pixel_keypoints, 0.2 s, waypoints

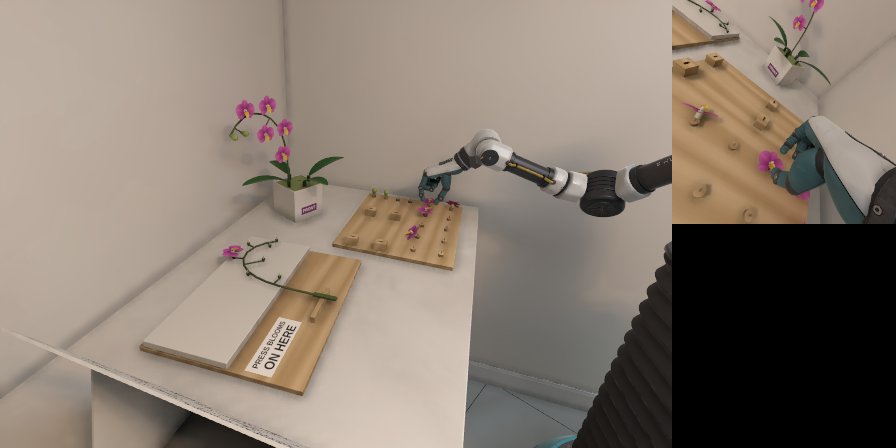R 287 -77 1154, -14 86 49, -93 -29 22, 13, tips 15 27 124, 15 66 125, 7 43 74, -10 40 66, -22 39 59. Base. Camera 1333, 2 -89 -46

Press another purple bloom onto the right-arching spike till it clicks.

R602415508598472507585466509t499501500i500500500m500500500r500500500l500500500
